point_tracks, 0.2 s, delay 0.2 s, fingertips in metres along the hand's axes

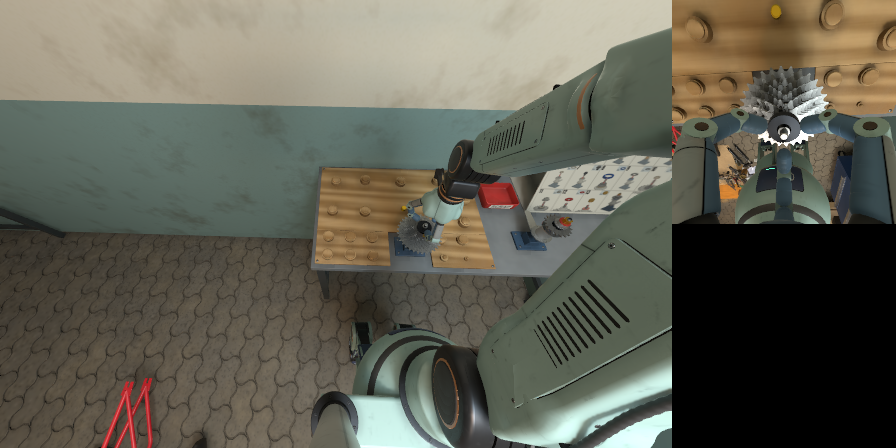R 253 3 633, -1 46 89, 82 52 -26, 41, tips 0 -28 133, 25 13 132, -25 14 133. Base. Camera 1507, 0 -46 -89
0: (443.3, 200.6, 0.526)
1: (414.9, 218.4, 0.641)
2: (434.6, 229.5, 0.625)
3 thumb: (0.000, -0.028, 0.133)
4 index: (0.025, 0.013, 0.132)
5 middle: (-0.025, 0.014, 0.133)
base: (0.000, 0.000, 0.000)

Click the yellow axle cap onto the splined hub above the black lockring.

0: (440.3, 176.2, 0.541)
1: (415.5, 198.9, 0.654)
2: (430.4, 207.0, 0.642)
3 thumb: (0.000, -0.021, 0.131)
4 index: (0.016, 0.009, 0.129)
5 middle: (-0.015, 0.009, 0.129)
